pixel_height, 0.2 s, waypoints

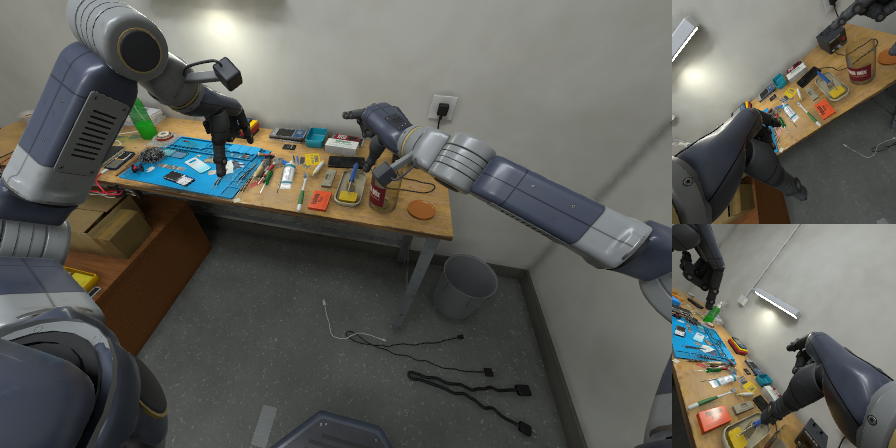R 44 276 500, -38 71 60, -38 -71 60, 72, tips 15 -12 123, 15 106 124, 6 44 74, -10 40 67, -21 39 60. L -194 272 449, 0 100 0, -22 0 -98, 72, tips 15 12 123, 15 -106 124, 6 -44 74, -10 -40 66, -21 -39 60. Camera 557, 0 73 69, 100 0 0

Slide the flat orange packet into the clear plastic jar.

R356143275500500500499t500500500i500500500m500500500r500500500l499500500 L236155279500500500499t500500500i500500500m500500500r500500500l500500500
